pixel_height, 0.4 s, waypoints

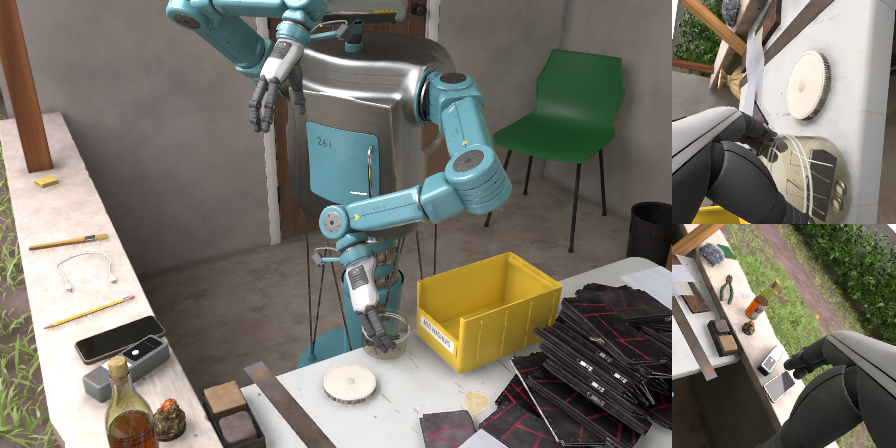R -105 397 1197, 0 100 0, -56 0 -83, 96, tips 15 -12 123, 21 106 124, 4 106 125. L 84 766 1031, 50 86 -2, 4 -1 100, 81, tips 15 2 126, 21 -95 126, 4 -94 125. Camera 816, -1 46 89, 100 1 0

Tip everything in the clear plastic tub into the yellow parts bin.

R282116419 L384324061499500500483t500485502i499516500m500509499
